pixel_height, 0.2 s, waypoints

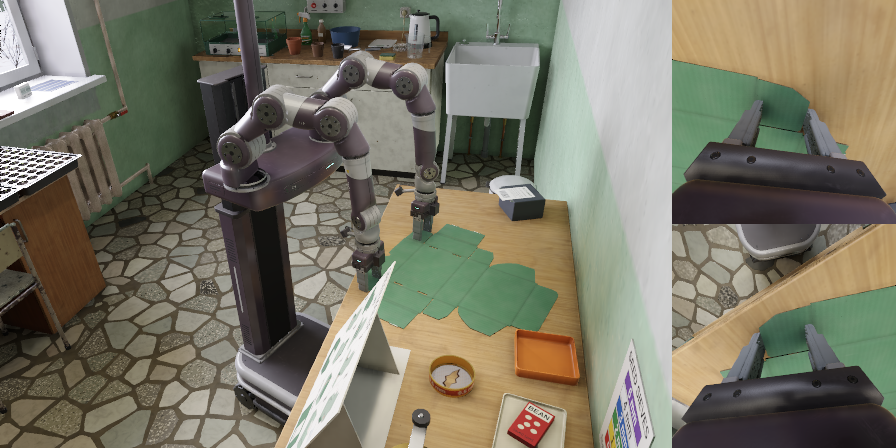R 54 932 1199, 4 100 6, 60 -7 80, 58. L 239 932 1444, -3 100 -6, 60 7 80, 58. Base. Camera 947, -3 52 85, 100 5 0

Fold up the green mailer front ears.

R370279015502500499498 L422232015498500501497 B500500500
